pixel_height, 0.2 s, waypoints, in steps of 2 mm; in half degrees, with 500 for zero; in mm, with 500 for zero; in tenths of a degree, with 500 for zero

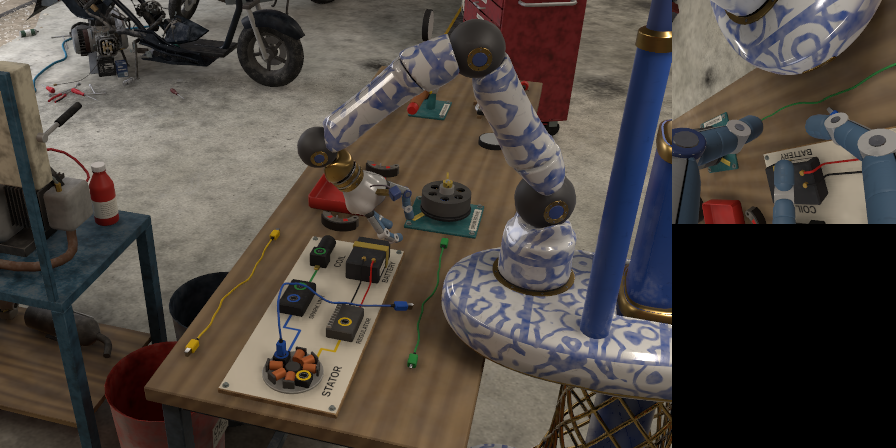R 125 800 1341, 62 76 20, -72 65 -24, 41, tips 0 -28 146, 25 14 147, -25 15 147. Base. Camera 1857, 0 51 86, 100 0 0

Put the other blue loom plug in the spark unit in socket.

R396224527500500500501t500499500i500500500m499500499 B500500500
